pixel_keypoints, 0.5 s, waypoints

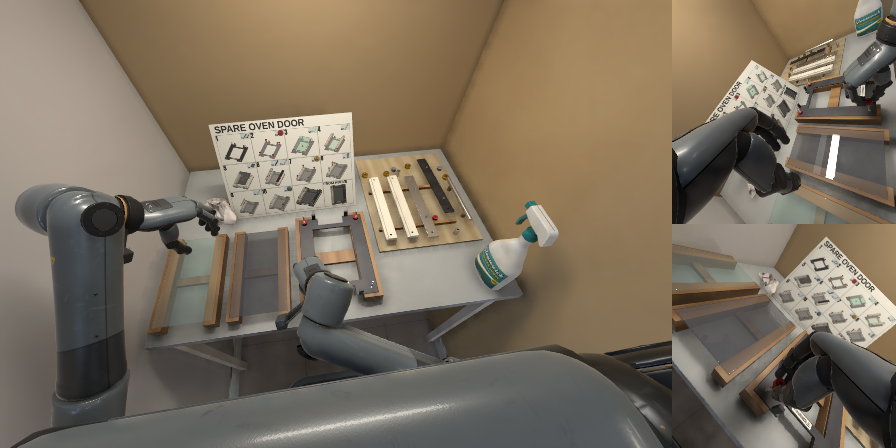R -68 159 638, 0 57 82, -39 -75 53, 9, tips 16 32 124, 25 59 125, 6 57 125, -13 42 59. L -295 31 549, 0 57 82, -60 66 -45, 45, tips 17 -16 124, 26 -78 124, 6 -78 124, -15 -78 121. Base. Camera 675, 0 -57 -82

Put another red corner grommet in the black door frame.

R468567520474602522471592513t502509498i500494498m500496498r500499500 L333468500350536501375505501i500499500m500500500r500500500 B499500500
